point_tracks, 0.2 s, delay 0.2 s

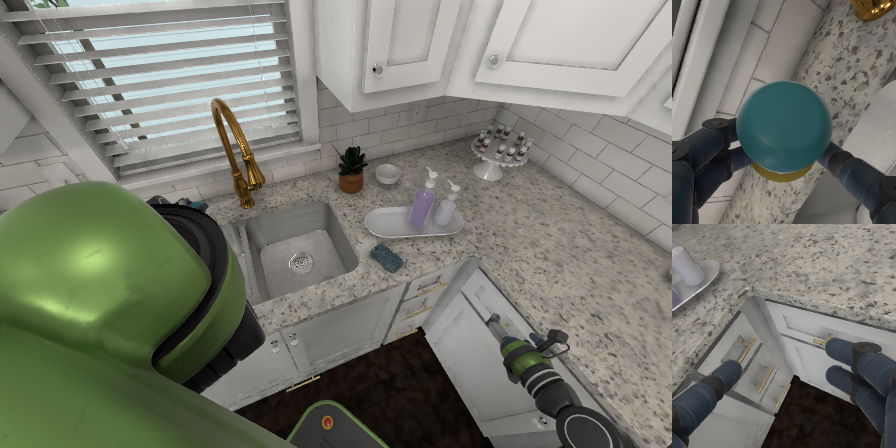R 406 243 595, 40 -13 91, 79 54 -28, 63, tips 0 -41 146, 12 39 147, -12 39 147. L -495 -41 901, -29 -31 91, 50 76 42, 37, tips 0 27 144, 12 -28 146, -12 -26 146. Base. Head 36 49. Camera 1673, 0 -66 -75
0: (526.3, 361.3, 0.486)
1: (495.2, 317.6, 0.606)
2: (530.6, 341.4, 0.583)
3: (0.000, -0.041, 0.146)
4: (0.012, 0.039, 0.147)
5: (-0.012, 0.039, 0.147)
10: (184.0, 221.6, 0.792)
11: (198.2, 217.4, 0.913)
12: (186.2, 204.6, 0.889)
13: (0.000, 0.027, 0.144)
14: (0.012, -0.028, 0.146)
15: (-0.012, -0.026, 0.146)
base: (0.000, 0.000, 0.000)
head: (0.630, 0.849)

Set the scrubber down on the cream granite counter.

0: (526.4, 361.4, 0.486)
1: (495.4, 317.8, 0.606)
2: (530.5, 341.3, 0.584)
3: (0.000, -0.040, 0.145)
10: (186.6, 210.1, 0.819)
11: (201.3, 208.5, 0.939)
12: (188.8, 204.5, 0.925)
13: (0.000, -0.005, 0.130)
14: (0.012, -0.001, 0.137)
15: (-0.012, -0.002, 0.137)
